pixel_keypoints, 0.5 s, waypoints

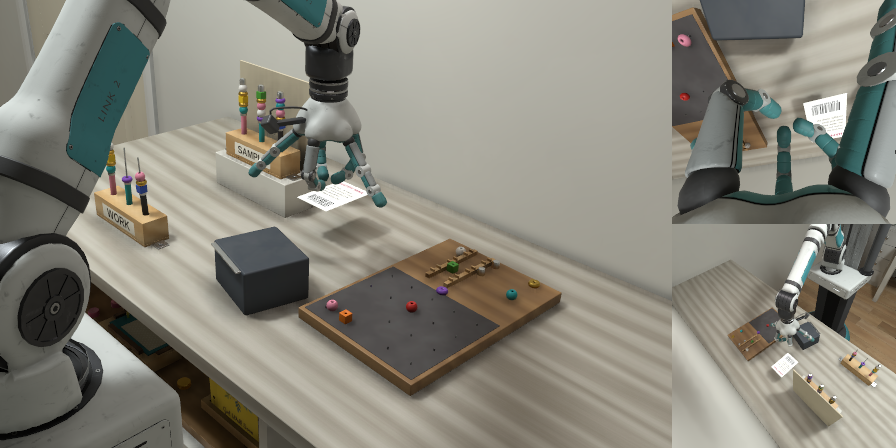R -17 -63 1169, -4 89 46, 43 -40 81, 21, tips 0 -19 132, 112 -37 129, 11 15 132, -11 15 132, -111 -36 131. Base. Camera 622, 3 -89 -46

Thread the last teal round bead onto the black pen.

R609405461600518463603502462t500500500i500500500m500500499r500500500l498499498 B500500500
